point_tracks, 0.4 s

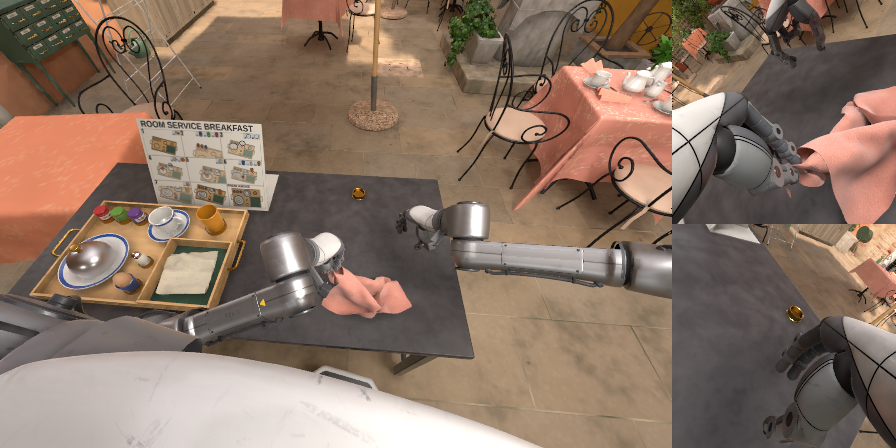R 219 40 766, 0 58 81, -46 -72 52, 51, tips 13 17 134, 26 84 135, 7 85 135, -11 44 71. L -13 113 674, -1 58 82, -61 65 -46, 0, tips 17 -43 135, 27 -56 136, 6 -53 136, -11 -46 60. Base. Head 14 54. Camera 1574, 0 -58 -81
0: (419.3, 211.5, 0.668)
1: (416.2, 245.8, 0.747)
2: (401.6, 227.8, 0.784)
3: (0.013, 0.017, 0.134)
4: (0.026, 0.084, 0.135)
5: (0.007, 0.085, 0.135)
6: (-0.011, 0.044, 0.071)
10: (329.4, 242.5, 0.576)
11: (327.6, 269.0, 0.669)
12: (332.3, 263.5, 0.678)
13: (0.017, -0.043, 0.135)
14: (0.027, -0.056, 0.136)
15: (0.006, -0.053, 0.136)
16: (-0.011, -0.046, 0.060)
base: (0.000, 0.000, 0.000)
head: (0.251, 0.949)

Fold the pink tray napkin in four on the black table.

0: (419.4, 211.5, 0.668)
1: (416.3, 245.9, 0.747)
2: (401.7, 227.8, 0.784)
4: (0.026, 0.085, 0.135)
6: (-0.011, 0.044, 0.070)
10: (318.5, 220.8, 0.566)
11: (318.3, 250.6, 0.660)
12: (323.6, 245.5, 0.668)
13: (0.021, -0.072, 0.122)
14: (0.022, -0.042, 0.130)
15: (0.005, -0.039, 0.128)
